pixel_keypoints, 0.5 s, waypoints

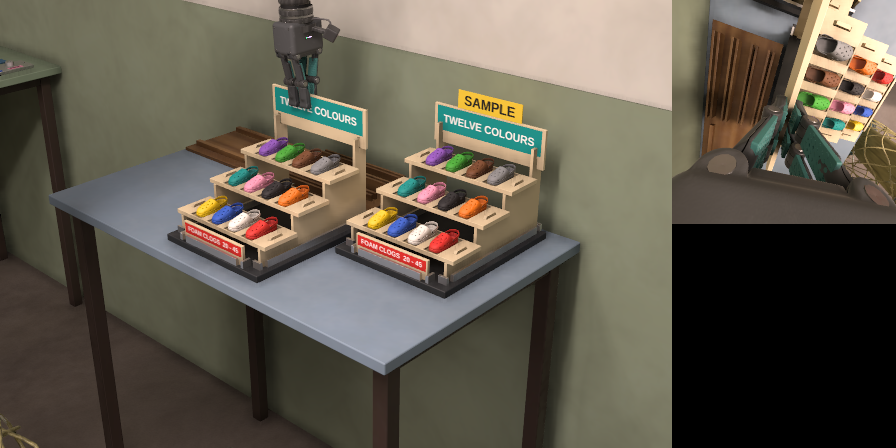R -62 -240 1832, 7 92 38, -69 32 -65, 5. Base. Camera 793, -2 -90 -43

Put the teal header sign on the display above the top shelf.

R460219500469311499462315501 B500500500
